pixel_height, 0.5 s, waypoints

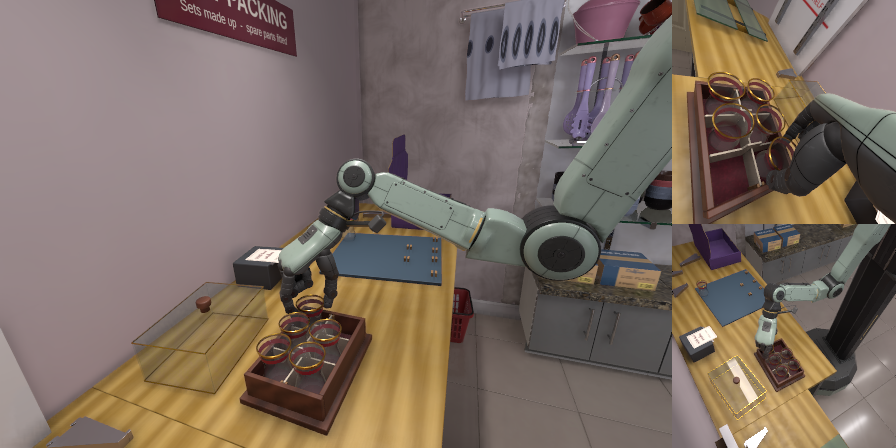R -73 352 534, 0 100 0, -93 0 -37, 32, tips 19 21 149, 19 89 150, 8 54 76, -13 52 67. Camera 441, -2 33 94, 100 6 0

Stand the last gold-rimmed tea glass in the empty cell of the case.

R309302092500500500511t500493500i500508500m500498513r500497511
